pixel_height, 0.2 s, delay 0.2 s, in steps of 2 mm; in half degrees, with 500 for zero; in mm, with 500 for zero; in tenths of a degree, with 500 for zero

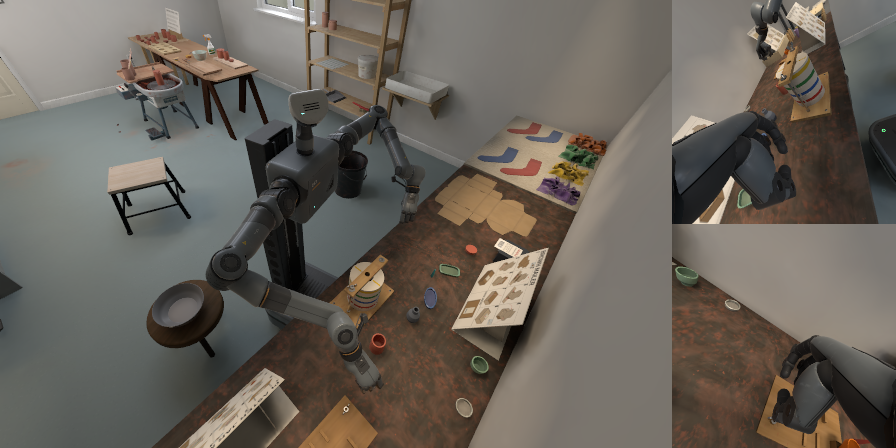R 127 951 257, 1 100 1, 64 0 -77, 6, tips 17 30 107, 25 62 109, 6 44 75, -13 40 67. L 347 920 921, 1 100 -1, 15 1 99, 7, tips 18 -30 108, 25 -63 109, 6 -44 75, -13 -40 66. Base. Camera 1859, 3 72 69, 100 -4 0

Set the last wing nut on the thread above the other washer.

R346406418498518500501t500500500i500500500m500500500r500500500 L402219470500500500501t499501500i500500500m500500500r500500500 B500500500
